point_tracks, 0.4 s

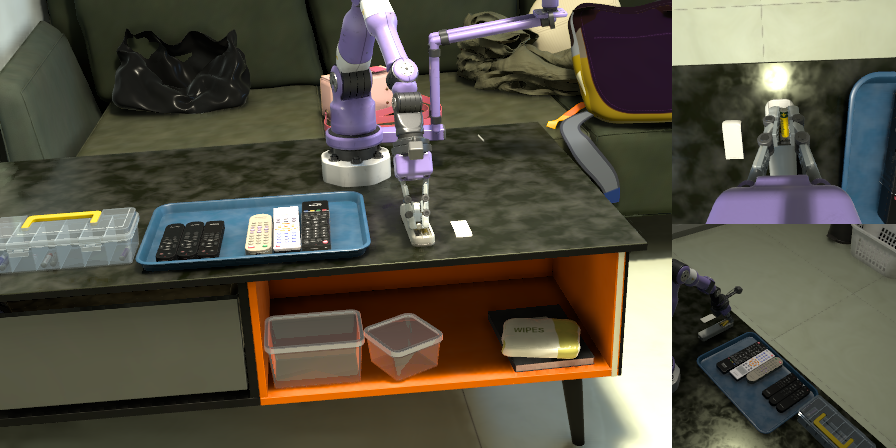R 144 -6 1628, 9 100 -4, -100 9 -4, 9. Camera 675, -6 -92 -39
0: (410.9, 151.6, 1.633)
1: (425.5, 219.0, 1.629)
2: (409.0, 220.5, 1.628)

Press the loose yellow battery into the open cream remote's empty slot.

0: (411.1, 152.6, 1.635)
1: (423.1, 220.2, 1.630)
2: (411.8, 221.2, 1.630)
